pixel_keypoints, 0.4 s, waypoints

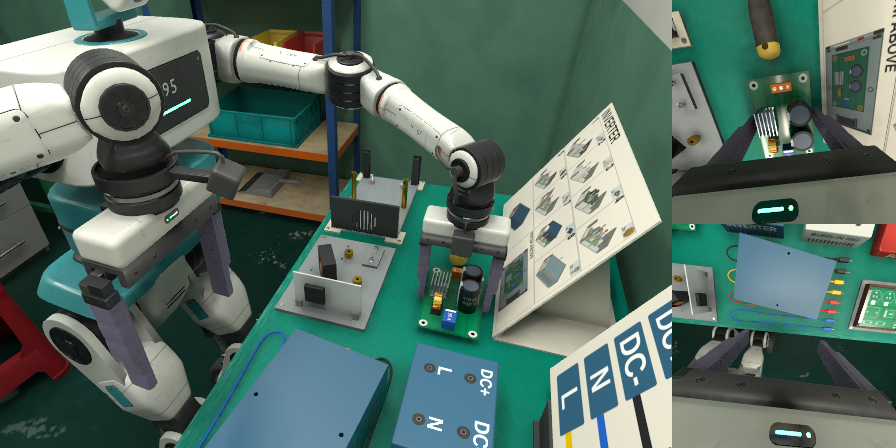R -165 112 497, 3 82 57, -37 54 -76, 128. L 208 127 794, 2 82 57, 94 17 -28, 100. Base. Camera 579, -3 -82 -57

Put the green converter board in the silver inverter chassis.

R323520501 L629491465653588469587568467
